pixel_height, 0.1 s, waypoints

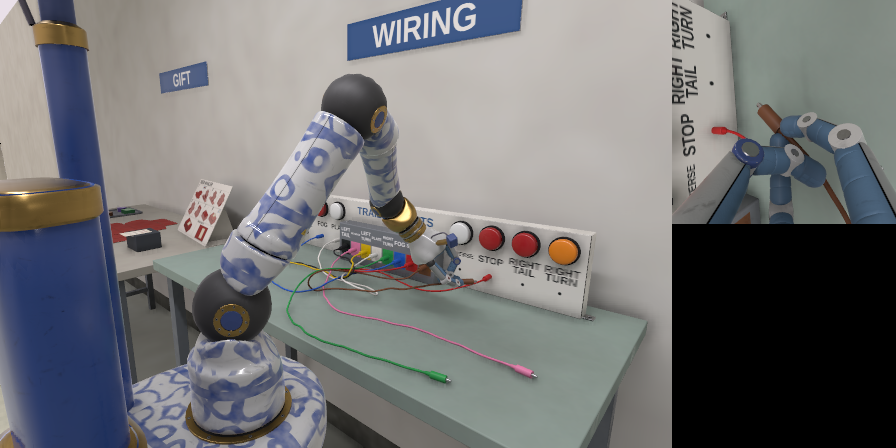R 276 335 883, 67 74 2, -74 67 -3, 13, tips 0 26 111, 8 0 143, -9 0 143. Base. Camera 426, 0 22 98, 100 1 0

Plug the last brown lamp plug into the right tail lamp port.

R481279090500466500487t500500500i486499492m515498492 B500500500
